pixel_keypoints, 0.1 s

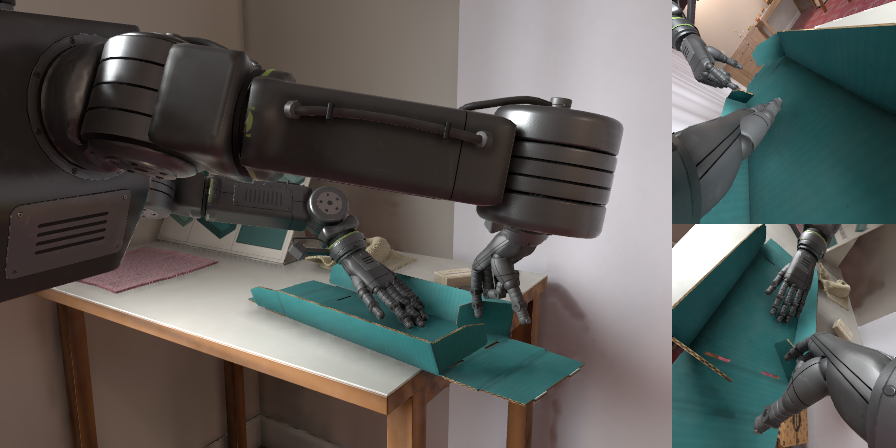R 220 121 820, 10 99 1, -42 3 91, 57, tips 13 -11 103, 13 81 106, 5 37 62, -8 34 55, -18 33 50. L 61 161 975, 11 97 23, -71 -9 70, 25, tips 46 -87 62, 23 -121 81, 4 -129 85, -15 -121 82, -33 -103 72. Base. Camera 1082, -1 -98 -20

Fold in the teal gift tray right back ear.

R650502509679636507640626511t500500500i500501500m500500499r500500499l500500500 L531548499528650497542656508t500500500i500501500m505522518r500500500l500500499 B500500500
